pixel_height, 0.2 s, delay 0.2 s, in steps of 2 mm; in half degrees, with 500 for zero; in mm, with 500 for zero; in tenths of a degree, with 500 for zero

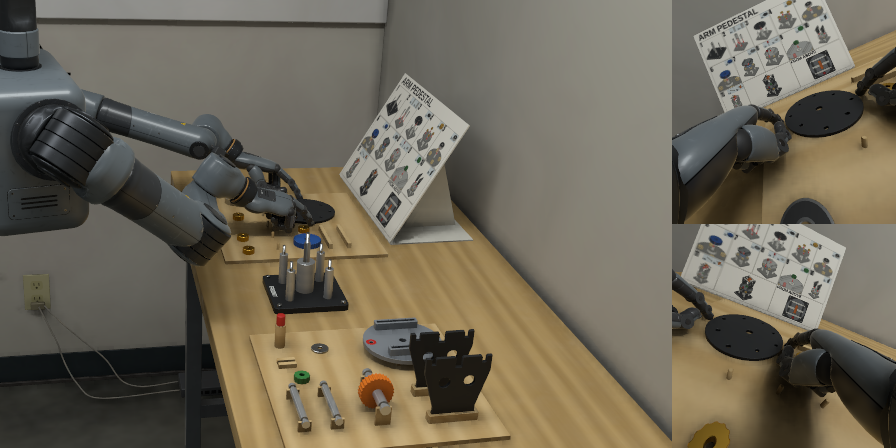R -62 863 1991, 19 93 30, 97 -22 7, 0, tips 35 77 94, 30 111 120, 6 41 65, -13 38 59. L -94 863 2152, 29 94 -20, -92 22 -33, 0, tips 35 -77 94, 30 -111 120, 6 -40 65, -13 -37 59. Base. Camera 1723, 2 39 92, 100 -6 0

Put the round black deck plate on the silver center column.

R281230429500500500500t499501500i500499500m500500500r500500500 L271203429500500500500t500501500i500501501m500500500r500500500 B500500500
